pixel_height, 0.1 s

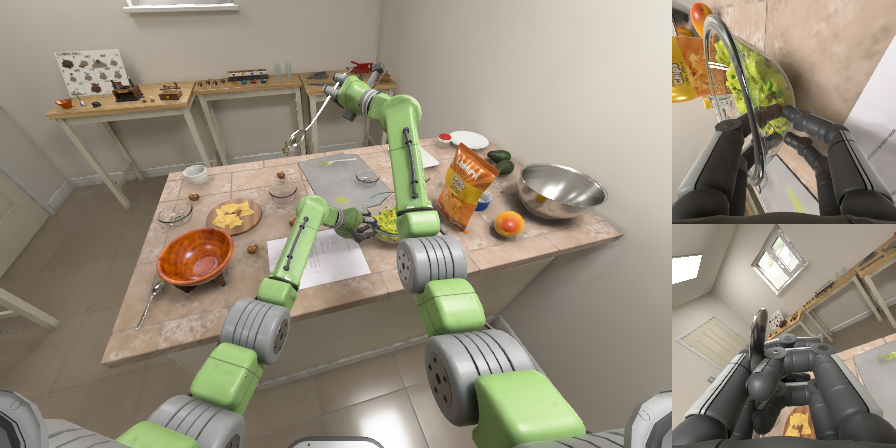R -18 214 729, -61 0 79, 59 67 45, 0, tips 20 26 116, 18 -12 78, -18 -15 81, -18 19 115. L 112 592 570, 69 63 35, -56 78 -28, 0, tips 19 4 145, 18 -10 147, -18 -11 146, -18 7 146. Base. Head 0 45. Camera 647, 0 71 71, 100 0 0

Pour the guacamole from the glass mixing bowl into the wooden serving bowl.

R328085434500500500500t499506490i500495501m500497505r500507487 L369227057501500498500t500472481i500544467m500542469r500459468 B500500500
